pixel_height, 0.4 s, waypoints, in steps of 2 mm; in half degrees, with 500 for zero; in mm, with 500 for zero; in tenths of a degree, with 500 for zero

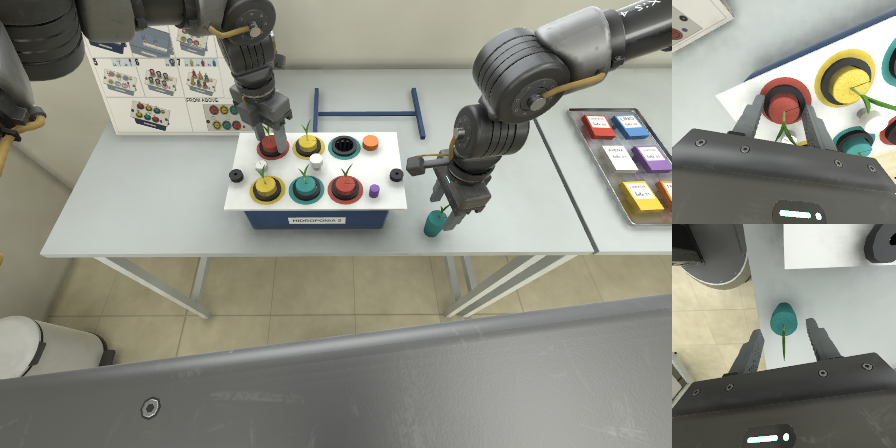R 212 505 313, 0 100 -1, -20 1 98, 58. L -142 480 479, 0 100 0, 82 0 -58, 52. Base. Camera 1443, 0 87 49, 100 0 0

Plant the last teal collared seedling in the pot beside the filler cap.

R438216456500499500464 L269139482499500500500 B500500500
